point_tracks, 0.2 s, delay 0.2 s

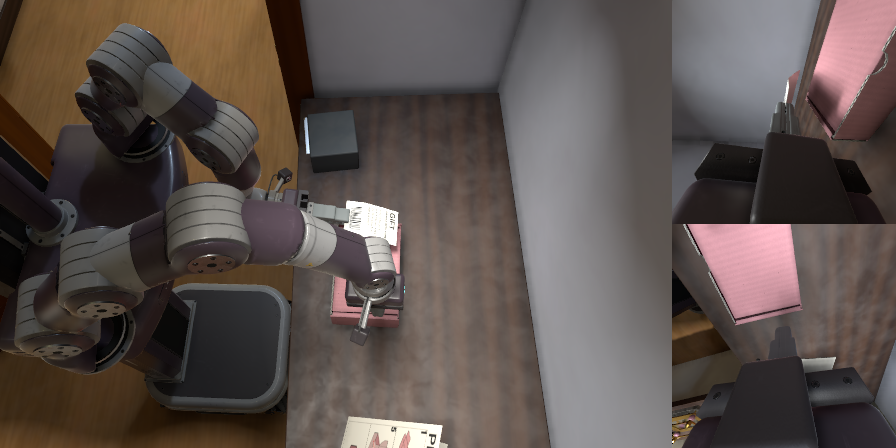R 77 153 1000, 11 43 90, 99 4 -15, 0. L 15 -15 1094, 99 12 1, -6 41 91, 0. Base. Camera 1119, -6 -43 -90
0: (373.6, 285.0, 0.893)
1: (371.6, 306.1, 1.002)
2: (382.5, 306.9, 0.999)
10: (282.9, 208.2, 1.093)
11: (342.0, 217.8, 1.104)
12: (342.7, 213.5, 1.085)
base: (0.000, 0.000, 0.000)

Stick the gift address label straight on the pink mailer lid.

0: (373.6, 285.1, 0.893)
1: (371.6, 306.2, 1.002)
2: (382.5, 307.0, 0.999)
10: (277.6, 253.3, 1.062)
11: (338.7, 261.2, 1.072)
12: (339.3, 257.6, 1.054)
